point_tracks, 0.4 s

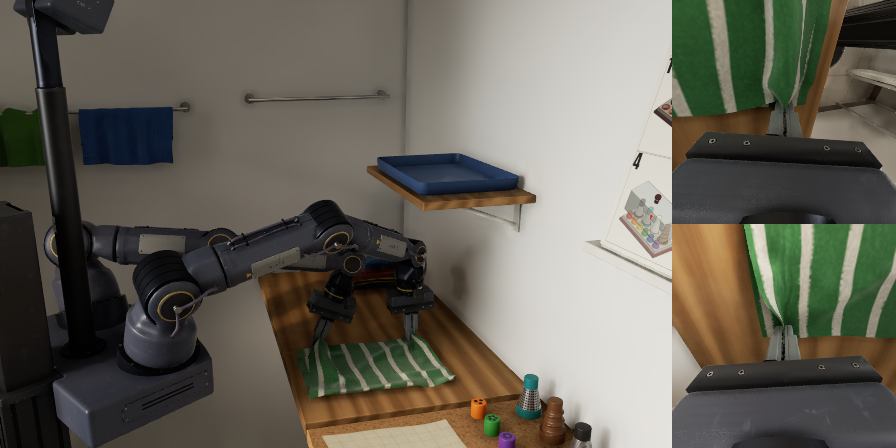R 192 282 1592, 6 96 29, -97 12 -20, 2. L -47 291 1559, -37 91 17, -90 -31 -30, 2. Base. Camera 729, -1 -96 -27
0: (408.8, 290.0, 1.558)
1: (414.2, 332.9, 1.595)
2: (406.1, 334.2, 1.590)
10: (334.1, 296.8, 1.538)
11: (312.1, 338.5, 1.555)
12: (320.0, 340.8, 1.562)
base: (0.000, 0.000, 0.000)

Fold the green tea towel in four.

0: (408.7, 290.0, 1.558)
1: (417.0, 332.4, 1.596)
2: (403.2, 334.7, 1.589)
10: (334.1, 296.8, 1.538)
11: (310.0, 337.9, 1.554)
12: (322.0, 341.3, 1.564)
